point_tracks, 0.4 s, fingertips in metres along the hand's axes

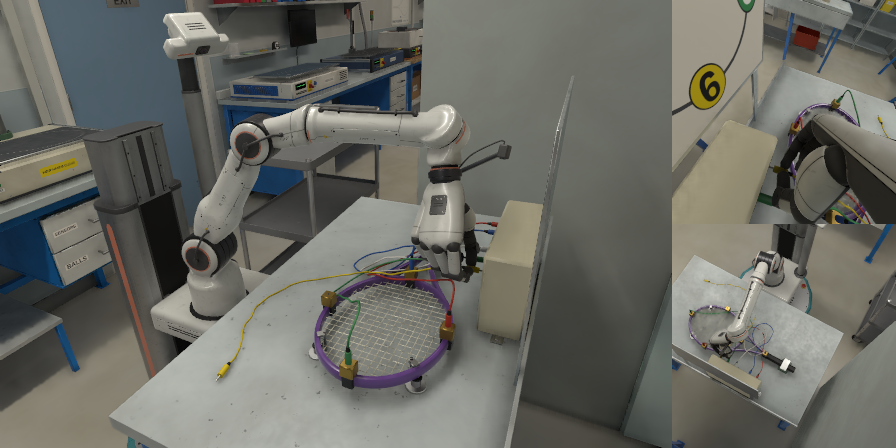R 275 98 912, 44 76 48, -49 65 -58, 0, tips 23 52 155, 26 78 157, 9 61 103, -14 57 92, -30 56 83. Base. Camera 619, -5 -90 -44
0: (450.5, 226.4, 0.854)
1: (470.3, 266.9, 0.918)
2: (467.2, 273.8, 0.906)
3 thumb: (0.023, 0.052, 0.155)
4 index: (0.026, 0.078, 0.157)
5 middle: (0.009, 0.061, 0.103)
6 ring: (-0.014, 0.057, 0.092)
7 little: (-0.030, 0.056, 0.083)
base: (0.000, 0.000, 0.000)

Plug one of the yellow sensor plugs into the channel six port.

0: (453.9, 226.7, 0.852)
1: (473.4, 267.4, 0.915)
2: (470.4, 274.3, 0.904)
3 thumb: (0.024, 0.057, 0.153)
4 index: (0.026, 0.074, 0.155)
5 middle: (0.009, 0.062, 0.101)
6 ring: (-0.014, 0.058, 0.090)
7 little: (-0.030, 0.056, 0.081)
